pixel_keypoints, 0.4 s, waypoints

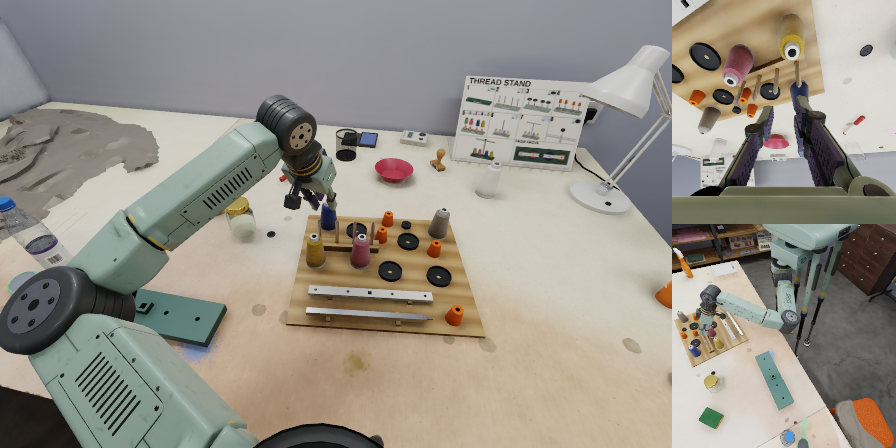R -26 -52 668, 20 40 90, -90 -29 33, 26. Base. Camera 1346, 0 -74 -67

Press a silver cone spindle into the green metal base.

R468431545493475539476466539 B500500500
